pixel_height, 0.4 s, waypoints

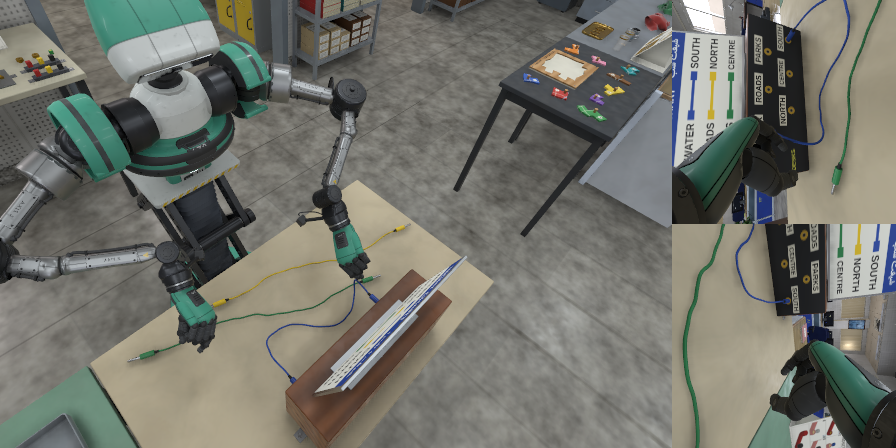R -256 879 322, -25 77 -59, 92 0 -39, 19, tips 15 23 124, 15 71 126, 6 43 73, -10 40 66, -21 39 60. L 147 872 544, 62 78 -3, 4 1 100, 19, tips 15 -23 124, 15 -70 125, 7 -44 74, -10 -40 66, -22 -39 59. Base. Camera 991, 7 78 62, 100 -9 0

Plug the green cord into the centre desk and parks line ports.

R163340102500554501499t500500500i500499500m500500500r500500500l500500500 L361265102500464500499t500500500i500499500m500500500r500500500l501500499 B500500500
